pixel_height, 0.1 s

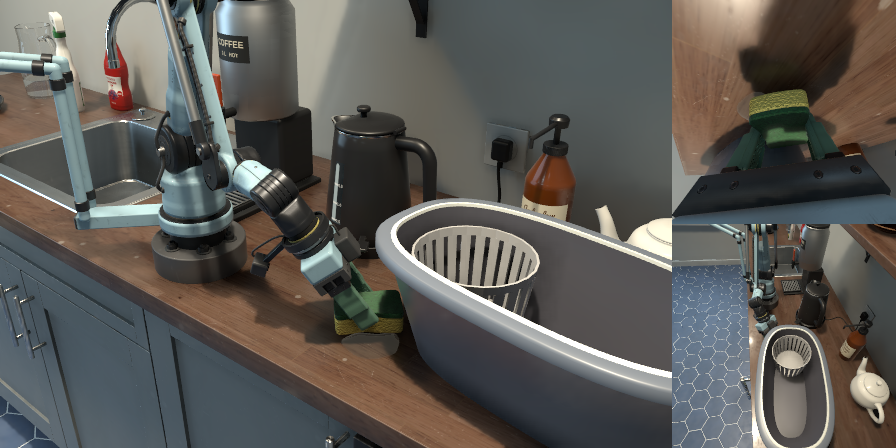R 33 531 787, 55 84 3, -4 0 100, 54. Camera 572, -1 45 89, 100 1 0

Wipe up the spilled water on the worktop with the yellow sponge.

R364308040500505500499
